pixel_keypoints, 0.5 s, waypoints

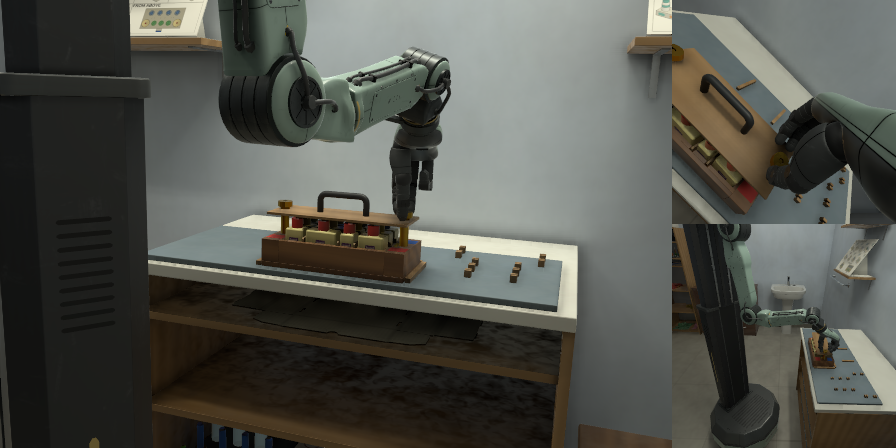R 122 -30 1188, -3 98 19, 12 -19 98, 35, tips 21 28 149, 31 81 150, 8 82 150, -13 48 80. Base. Camera 327, 3 -98 -19

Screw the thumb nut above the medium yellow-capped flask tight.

R571374500574476511561471491t496508499m500501500r500500499 B500500500
